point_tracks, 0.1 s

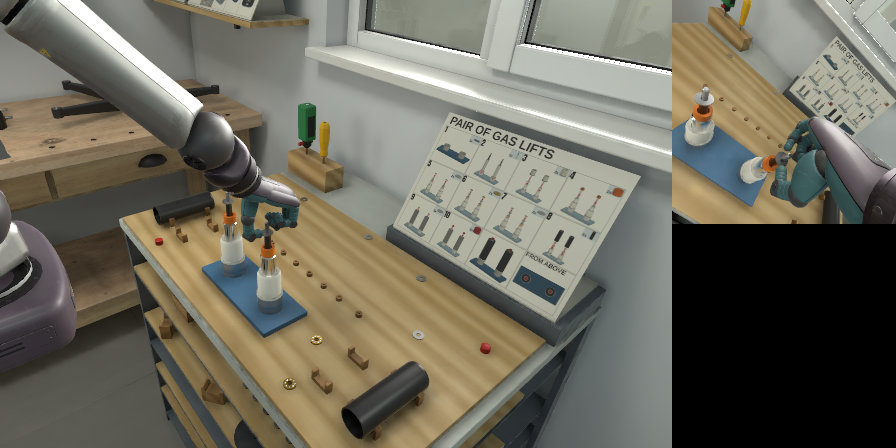R -118 21 800, -6 85 52, 71 -33 62, 13, tips 17 27 107, 18 67 108, 7 43 74, -10 40 65, -21 39 59. Base. Camera 629, 5 -85 -52
0: (266.5, 172.5, 0.738)
1: (260.5, 238.0, 0.790)
2: (275.4, 231.5, 0.811)
3: (0.017, 0.027, 0.107)
4: (0.018, 0.067, 0.108)
5: (0.007, 0.043, 0.074)
6: (-0.010, 0.040, 0.065)
7: (-0.021, 0.039, 0.059)
base: (0.000, 0.000, 0.000)

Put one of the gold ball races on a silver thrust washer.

0: (266.7, 162.4, 0.727)
1: (260.5, 229.5, 0.779)
2: (275.7, 223.2, 0.800)
3: (0.017, 0.028, 0.107)
6: (-0.010, 0.041, 0.066)
